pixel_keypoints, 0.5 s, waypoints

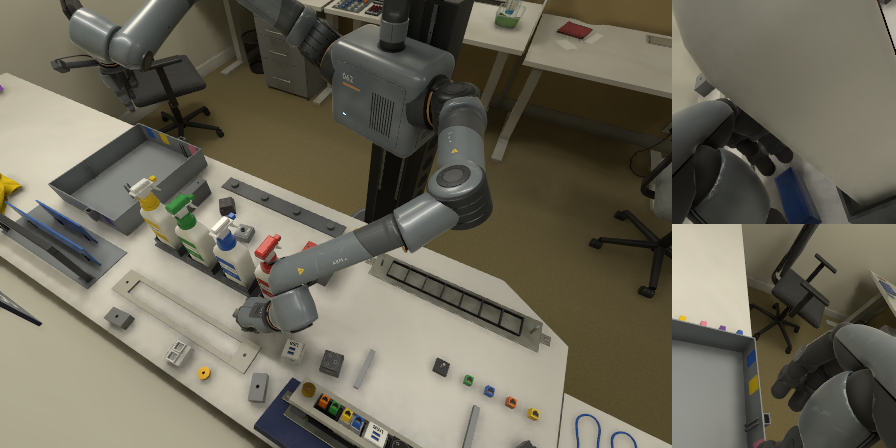R -530 -315 843, 0 60 80, -49 -69 52, 36, tips 17 21 124, 26 73 125, 6 73 125, -13 40 66. L -171 235 789, -2 61 79, 95 26 -18, 61, tips 17 -8 123, 27 -85 125, 6 -86 124, -13 -41 66. Base. Camera 794, 0 -61 -79

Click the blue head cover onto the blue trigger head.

R267244500295322502291308498t499499500i500499500r500500500 L419617508442654507415640506t500496500i500503500m500503500r500500500 B500500500
